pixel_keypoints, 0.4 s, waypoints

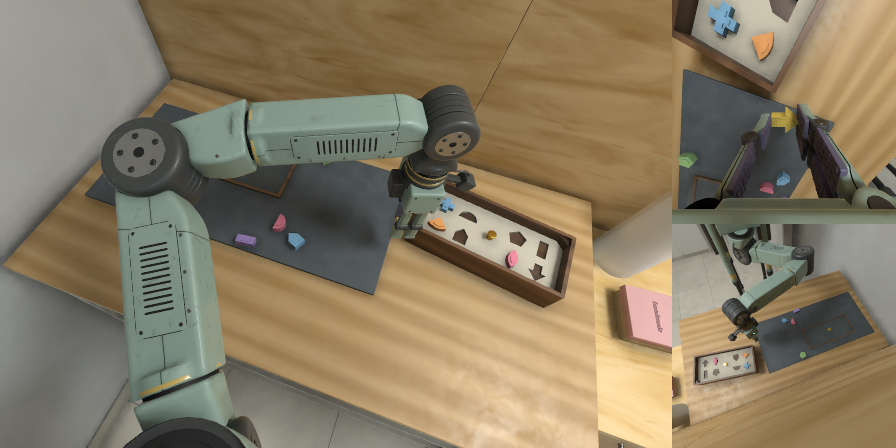R 124 -5 648, -6 49 87, 2 87 -49, 31. Base. Camera 660, 5 -49 -87

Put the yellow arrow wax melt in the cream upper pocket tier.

R677466465645504469643536473
